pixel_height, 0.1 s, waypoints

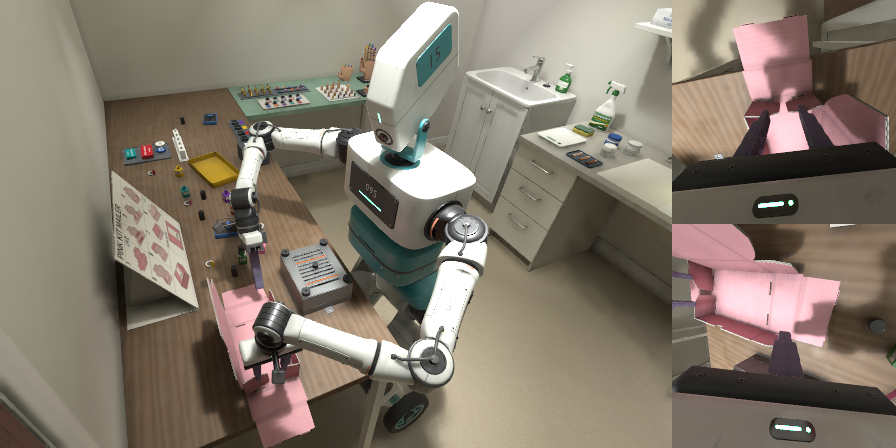R -180 890 778, 18 88 -44, -35 48 81, 0. L -109 880 500, -9 98 18, -92 -1 -40, 53. Base. Camera 953, 3 64 77, 100 -5 0

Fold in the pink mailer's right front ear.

R274278057498498498500 L271372060500500499502 B500500500
